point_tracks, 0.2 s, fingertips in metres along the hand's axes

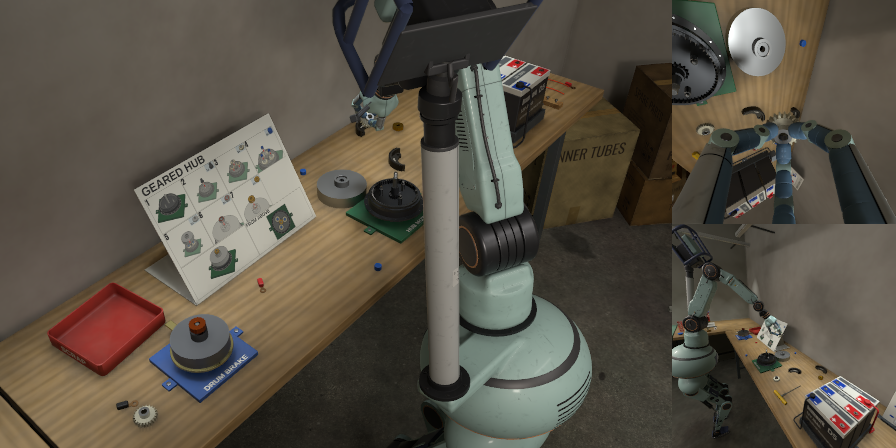R 87 -276 1721, -17 26 95, -26 -94 21, 15, tips 0 -16 145, 13 7 145, -14 7 145. Base. Camera 1133, -1 -77 -63
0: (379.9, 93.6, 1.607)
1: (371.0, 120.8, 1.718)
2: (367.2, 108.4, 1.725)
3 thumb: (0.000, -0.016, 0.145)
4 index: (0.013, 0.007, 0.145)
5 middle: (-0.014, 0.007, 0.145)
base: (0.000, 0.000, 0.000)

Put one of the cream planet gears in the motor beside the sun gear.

0: (380.1, 93.5, 1.607)
1: (370.4, 118.1, 1.719)
2: (368.2, 110.9, 1.724)
3 thumb: (0.000, -0.005, 0.139)
4 index: (0.000, -0.001, 0.138)
5 middle: (0.001, -0.003, 0.136)
base: (-0.003, 0.010, 0.000)
